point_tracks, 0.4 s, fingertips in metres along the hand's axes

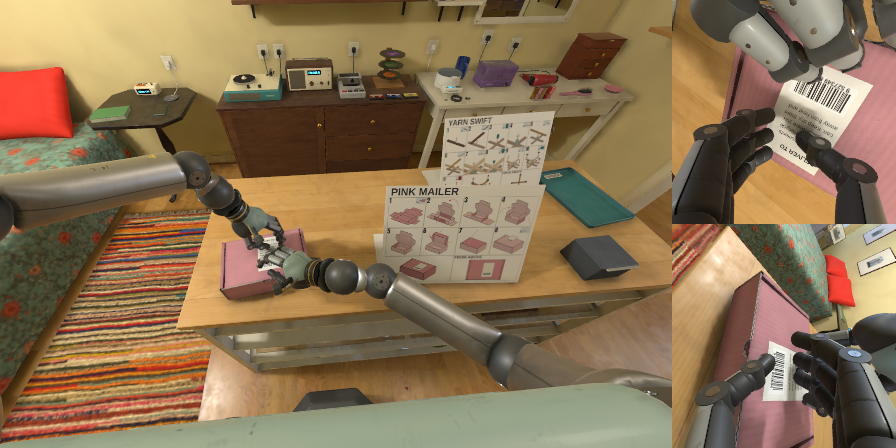R -176 115 672, -82 1 58, -23 -92 -31, 17, tips 0 -18 145, 23 16 147, 0 17 147, -23 16 146. L -191 51 745, 35 53 78, -81 59 -4, 22, tips 0 21 144, 23 -18 146, 0 -18 147, -23 -18 146. Base. Head -5 50. Camera 1527, 0 -64 -77
0: (302.7, 270.4, 0.603)
1: (271.7, 271.9, 0.678)
2: (267.4, 259.8, 0.666)
3 thumb: (0.000, -0.018, 0.145)
4 index: (0.023, 0.016, 0.147)
5 middle: (0.000, 0.017, 0.147)
6 ring: (-0.023, 0.016, 0.146)
10: (245.7, 218.4, 0.652)
11: (265.0, 244.4, 0.744)
12: (276.5, 236.1, 0.746)
13 thumb: (0.000, 0.021, 0.144)
14 index: (0.023, -0.018, 0.146)
15 middle: (0.000, -0.018, 0.147)
16 ring: (-0.023, -0.018, 0.146)
base: (0.000, 0.000, 0.000)
head: (-0.081, 0.881)

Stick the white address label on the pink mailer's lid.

0: (302.7, 270.2, 0.603)
1: (271.7, 271.7, 0.678)
2: (267.4, 259.7, 0.667)
5 middle: (0.000, 0.016, 0.146)
10: (245.7, 219.9, 0.657)
11: (263.9, 246.4, 0.748)
12: (277.4, 236.6, 0.750)
13 thumb: (0.000, 0.029, 0.147)
14 index: (0.023, -0.017, 0.146)
15 middle: (0.000, -0.019, 0.147)
